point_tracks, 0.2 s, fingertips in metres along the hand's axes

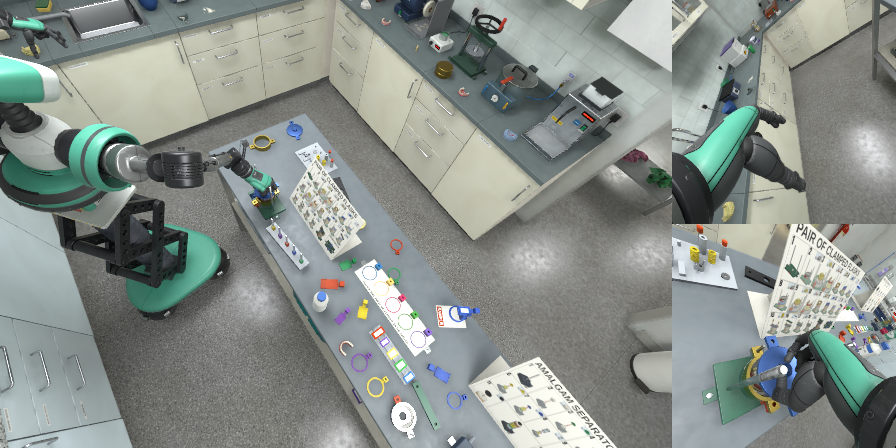R -299 -141 1295, -12 45 88, 98 21 2, 11, tips 17 29 107, 18 64 108, 6 45 63, -10 43 56, -22 41 51. L -1142 -698 1230, -10 45 89, -62 67 -41, 95, tips 15 9 124, 23 -101 126, 6 -102 126, -10 -40 66, -22 -40 59. Base. Camera 1214, 10 -45 -88
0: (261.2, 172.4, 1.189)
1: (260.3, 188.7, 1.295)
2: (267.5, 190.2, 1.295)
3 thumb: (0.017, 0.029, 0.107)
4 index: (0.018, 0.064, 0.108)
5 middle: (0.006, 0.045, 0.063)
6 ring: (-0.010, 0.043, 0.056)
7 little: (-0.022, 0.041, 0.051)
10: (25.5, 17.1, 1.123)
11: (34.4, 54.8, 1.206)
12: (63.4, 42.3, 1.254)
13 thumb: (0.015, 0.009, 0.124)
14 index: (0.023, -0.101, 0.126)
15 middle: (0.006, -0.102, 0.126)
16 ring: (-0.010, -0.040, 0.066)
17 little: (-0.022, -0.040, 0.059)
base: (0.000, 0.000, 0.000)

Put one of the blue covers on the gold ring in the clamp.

0: (261.2, 173.9, 1.197)
1: (261.8, 190.2, 1.303)
2: (266.5, 191.1, 1.303)
3 thumb: (0.017, 0.038, 0.102)
4 index: (0.019, 0.052, 0.102)
5 middle: (0.006, 0.044, 0.063)
6 ring: (-0.011, 0.042, 0.056)
7 little: (-0.021, 0.041, 0.051)
10: (25.3, 17.1, 1.123)
11: (34.3, 54.8, 1.206)
12: (63.3, 42.3, 1.254)
14 index: (0.023, -0.102, 0.126)
